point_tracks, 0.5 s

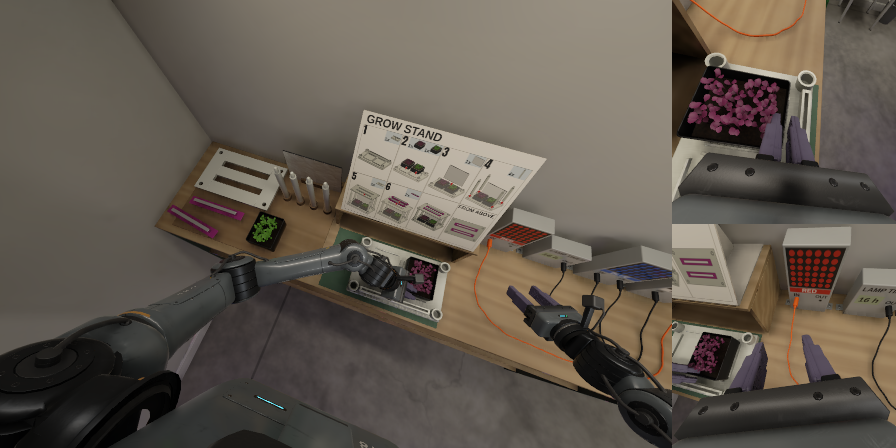R 497 181 625, 0 -40 92, 100 0 0, 50. L 239 222 755, 65 47 60, -32 88 -34, 12. Base. Head 20 69. Camera 853, 0 -36 -93
0: (562.7, 328.2, 0.515)
1: (509.5, 291.5, 0.625)
2: (535.8, 291.5, 0.625)
10: (390.4, 280.3, 0.684)
11: (408.5, 297.3, 0.750)
12: (410.7, 287.3, 0.761)
base: (0.000, 0.000, 0.000)
head: (0.350, 1.199)

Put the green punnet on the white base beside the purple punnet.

0: (562.9, 328.4, 0.515)
1: (509.6, 291.7, 0.625)
2: (536.0, 291.7, 0.625)
10: (374.6, 275.2, 0.655)
11: (395.9, 290.6, 0.724)
12: (397.3, 280.1, 0.736)
